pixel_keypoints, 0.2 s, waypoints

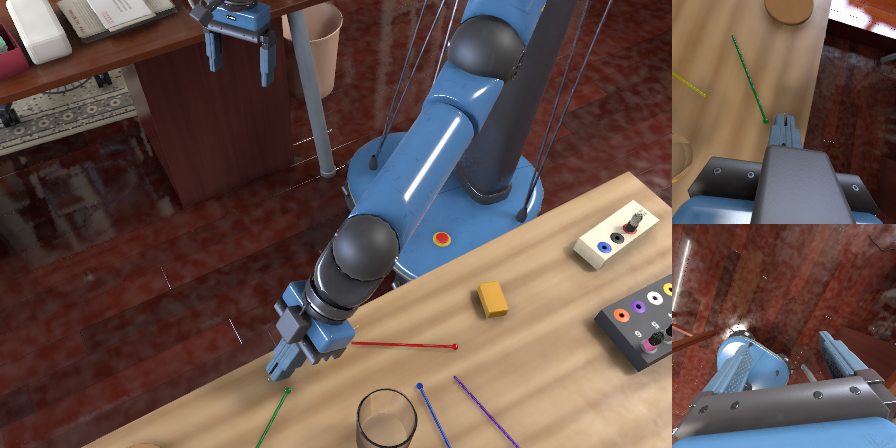R -170 -277 1034, -7 71 70, -92 -32 23, 94. L -73 192 766, -48 74 47, -55 -68 50, 2. Camera 1532, 0 -60 -80

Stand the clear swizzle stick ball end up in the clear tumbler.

R402172500 L494608471440696460448713463
